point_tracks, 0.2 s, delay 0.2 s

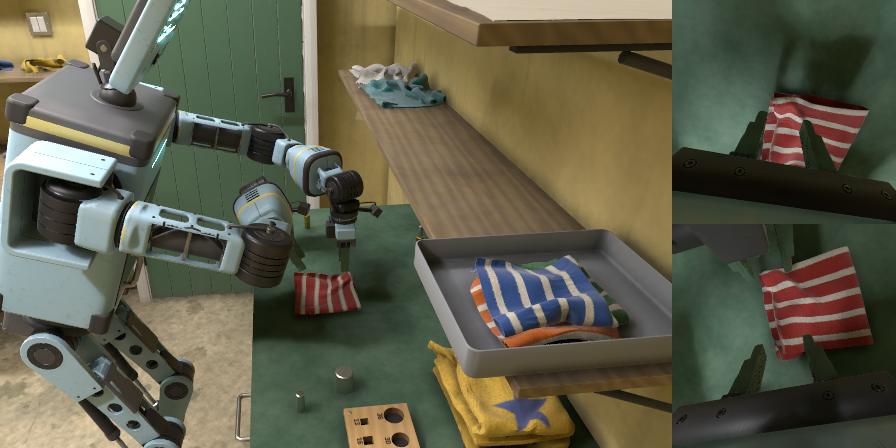R -91 92 1369, 44 77 46, 10 46 -88, 47. L 20 97 1386, 0 89 45, 9 45 -89, 42. Base. Camera 1600, 0 -88 -47
0: (275.6, 222.6, 1.314)
1: (298.4, 252.4, 1.398)
2: (299.6, 266.2, 1.339)
10: (343.0, 218.7, 1.332)
11: (344.1, 266.9, 1.358)
12: (341.5, 254.7, 1.413)
base: (0.000, 0.000, 0.000)

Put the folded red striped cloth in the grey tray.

0: (275.1, 219.1, 1.284)
1: (300.2, 247.1, 1.373)
2: (301.5, 263.1, 1.310)
10: (337.2, 200.6, 1.342)
11: (339.4, 248.1, 1.373)
12: (338.5, 236.7, 1.424)
